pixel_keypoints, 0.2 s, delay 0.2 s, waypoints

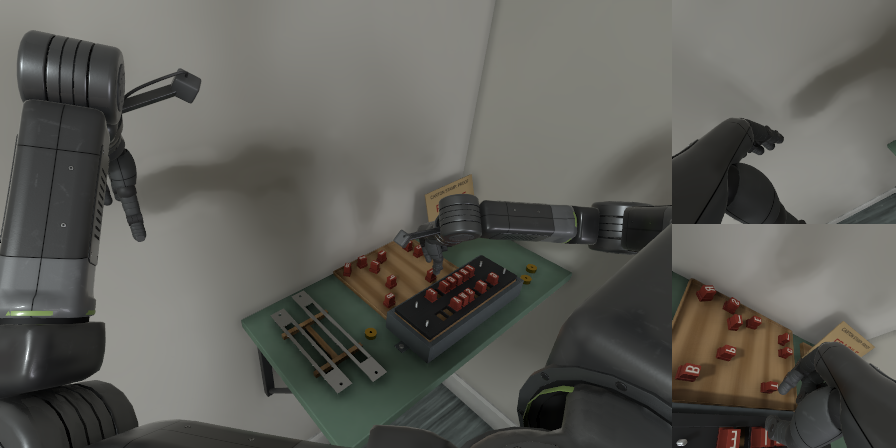R 214 87 917, 18 78 60, -21 -56 80, 14, tips 15 26 124, 15 67 126, 7 43 72, -10 40 64, -21 39 57. L -279 -16 547, 0 83 56, 61 44 -66, 96, tips 15 12 123, 21 -106 124, 4 -106 125, -13 -107 122, -28 -104 102. Base. Camera 704, 0 -83 -56

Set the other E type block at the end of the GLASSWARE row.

R579470594563532594566523585t499500500i500499500m500501503r500500502l500500502 L261351500303510499279456499 B500500500
